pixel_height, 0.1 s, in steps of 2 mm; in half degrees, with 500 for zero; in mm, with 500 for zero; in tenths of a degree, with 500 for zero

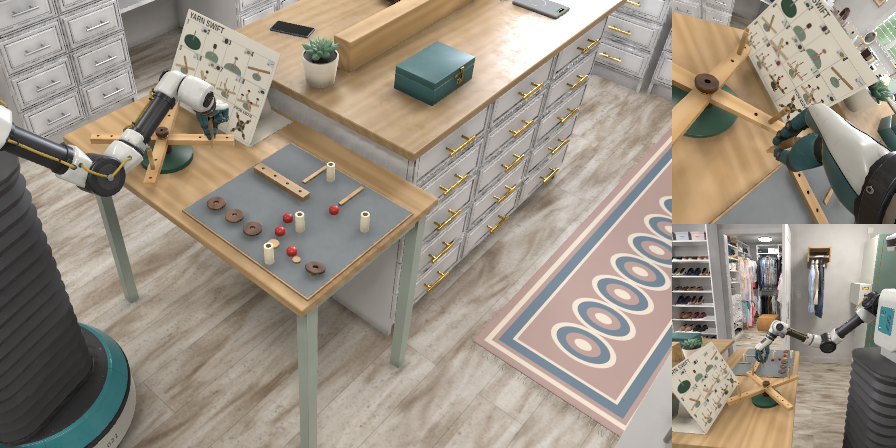R -331 1141 1578, 0 100 0, 12 0 99, 3, tips 15 36 124, 25 52 126, 6 57 125, -10 42 58, -22 41 53. Base. Camera 2088, 1 69 73, 100 -2 0

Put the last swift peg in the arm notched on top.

R210132473500500500497t501507498i499497499m500496498r500500500l501499501 B481543500
